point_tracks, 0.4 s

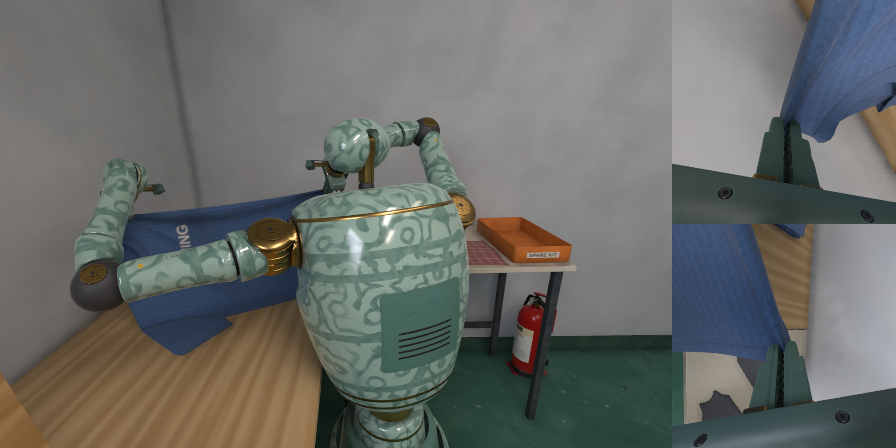R -32 -122 1112, -25 41 88, -27 -90 35, 3. L -614 -20 896, -57 43 70, 27 90 -34, 4. Base. Camera 1357, -4 -95 -31
0: (334.5, 168.9, 1.007)
1: (326.7, 191.0, 1.108)
2: (325.0, 185.3, 1.116)
10: (121.1, 194.6, 0.812)
11: (117.1, 219.5, 0.892)
12: (116.8, 212.1, 0.900)
base: (0.000, 0.000, 0.000)

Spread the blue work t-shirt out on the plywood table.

0: (337.3, 158.6, 1.040)
1: (325.5, 176.1, 1.145)
2: (324.0, 171.0, 1.149)
10: (128.4, 183.7, 0.797)
11: (119.8, 205.6, 0.876)
12: (118.4, 197.2, 0.881)
